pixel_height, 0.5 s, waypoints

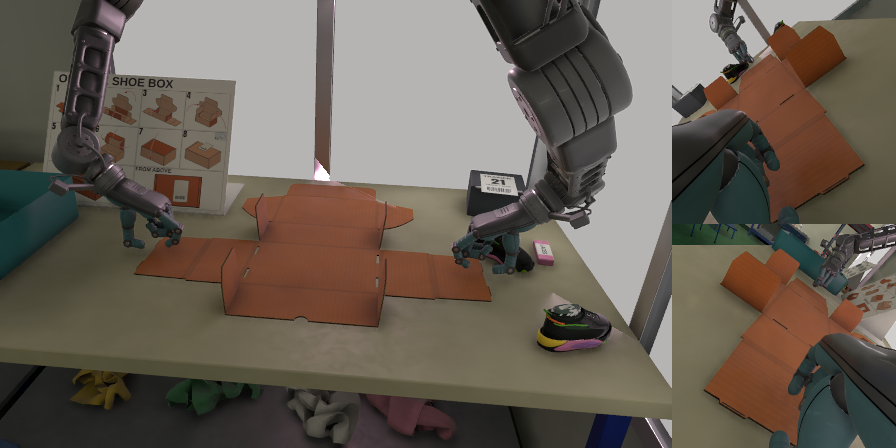R 275 481 821, -14 99 1, -99 -14 9, 24, tips 16 20 106, 16 74 108, 6 44 74, -10 40 66. L -319 483 873, 15 99 0, -99 15 9, 25, tips 16 -19 106, 16 -74 107, 6 -44 74, -10 -40 66. Base. Camera 495, 2 43 90, 100 -4 0

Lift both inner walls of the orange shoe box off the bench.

R468278000500500500499t500500500i500500500m500501500r500499500 L165255000500501500501t502500501i500500500m500500501r500500501 B500500500
